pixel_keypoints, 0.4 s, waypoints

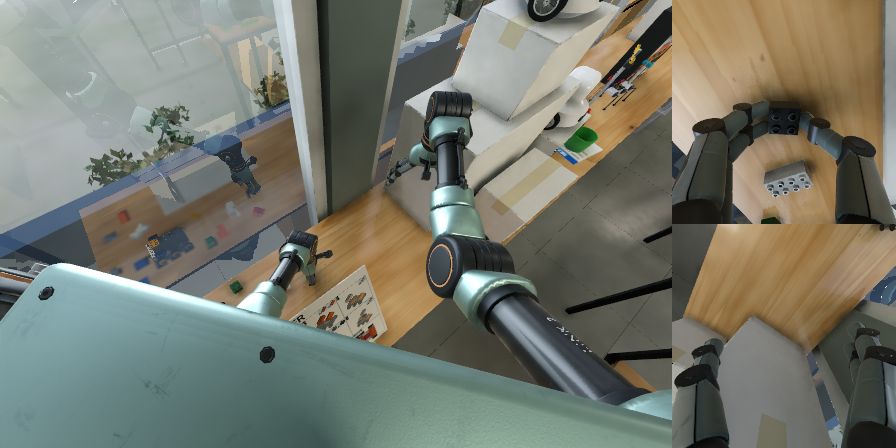R 221 -110 741, 0 49 87, -97 -21 12, 126, tips 0 -75 146, 12 74 147, -12 74 147. L -91 169 945, 0 48 87, 24 85 -47, 28, tips 0 23 146, 12 -22 147, -12 -22 147. Base. Camera 928, 0 -49 -87

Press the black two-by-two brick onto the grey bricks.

R593392500606446500553431500 L469550489473576494472563486t500470486i500524490m500523491 B499500500
